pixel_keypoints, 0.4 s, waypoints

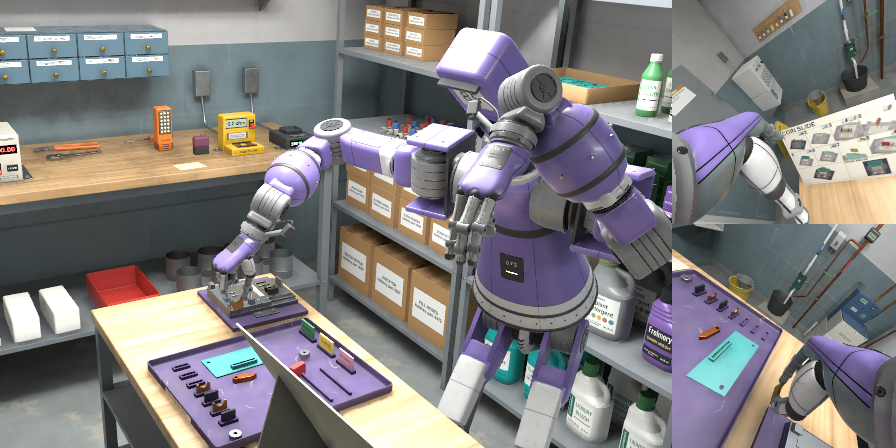R -220 162 1645, 2 93 38, -85 21 -49, 12, tips 15 27 124, 17 64 126, 7 45 63, -10 44 55. L 191 23 1043, -4 93 35, 57 -27 78, 96, tips 15 12 123, 21 -106 124, 4 -106 125, -13 -107 122. Base. Camera 834, 4 -94 -35

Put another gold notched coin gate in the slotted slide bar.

R420497583429563580421567585t502520493i502479493r500500500 L645401500652507500617542500 B500500500
